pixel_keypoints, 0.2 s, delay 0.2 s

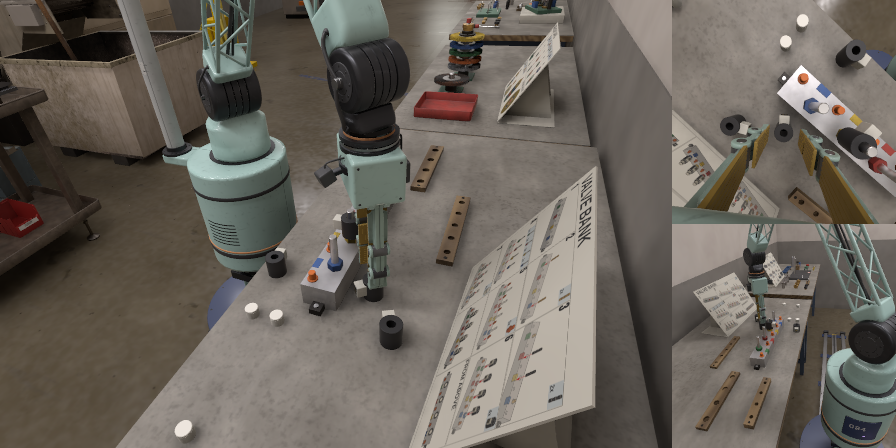R 67 73 745, 7 81 58, -18 -57 80, 58. Base. Camera 582, -7 -81 -59

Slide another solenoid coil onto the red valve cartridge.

R535502529
